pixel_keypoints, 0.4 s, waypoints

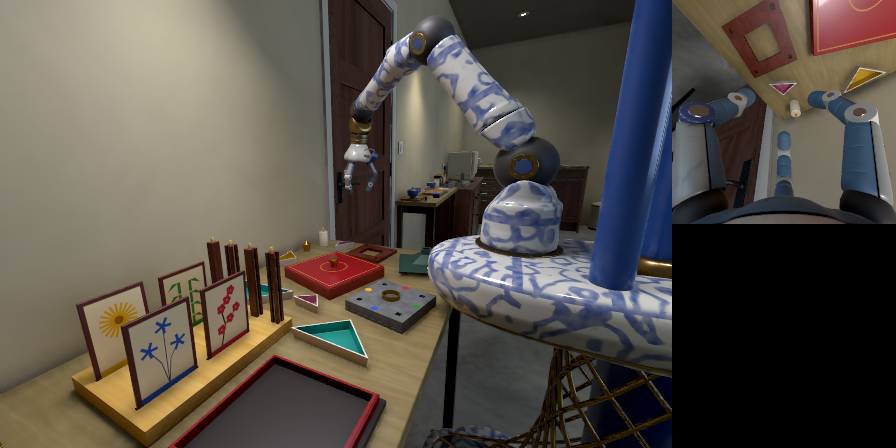R 68 -127 1044, -6 94 33, -100 -6 0, 66, tips 0 -45 147, 34 20 147, -34 20 147. Base. Camera 364, -3 -97 -23

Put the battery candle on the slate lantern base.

R504415566509466555492458583t500504500i497497499m504498499
